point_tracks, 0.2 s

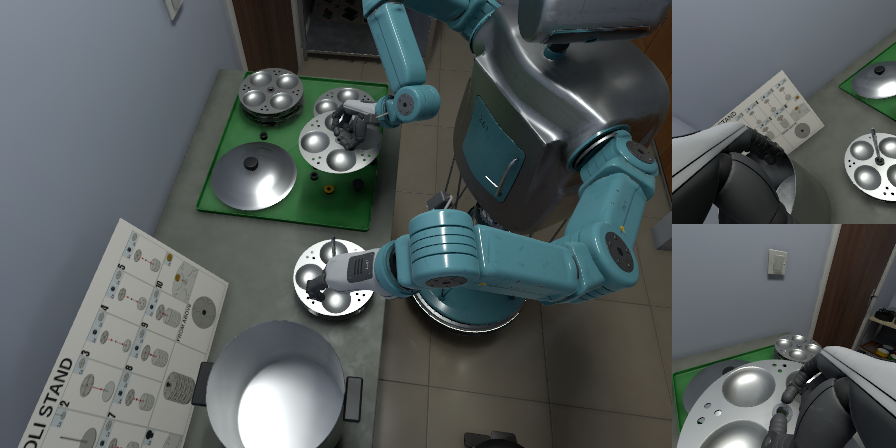R 6 -186 1026, -47 63 61, -42 -77 47, 7, tips 18 31 107, 18 62 108, 7 45 63. L 35 97 665, 14 44 89, 99 2 -17, 96, tips 15 12 123, 21 -106 124, 4 -106 125. Base. Camera 989, -2 -52 -86
0: (365.0, 97.4, 0.952)
1: (340.1, 144.4, 1.020)
2: (335.0, 136.0, 1.033)
3: (0.018, 0.031, 0.107)
4: (0.018, 0.062, 0.108)
5: (0.007, 0.045, 0.063)
10: (350.2, 258.9, 0.559)
11: (399.4, 291.5, 0.655)
12: (320.2, 287.7, 0.675)
13: (0.015, 0.012, 0.123)
14: (0.021, -0.106, 0.124)
15: (0.004, -0.106, 0.125)
base: (0.000, 0.000, 0.000)

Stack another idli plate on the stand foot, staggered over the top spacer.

0: (361.9, 103.4, 0.914)
1: (338.4, 153.5, 0.979)
2: (333.2, 147.6, 0.987)
3: (0.018, 0.035, 0.104)
4: (0.019, 0.055, 0.105)
10: (350.1, 258.8, 0.559)
11: (399.4, 291.4, 0.656)
12: (320.1, 287.7, 0.675)
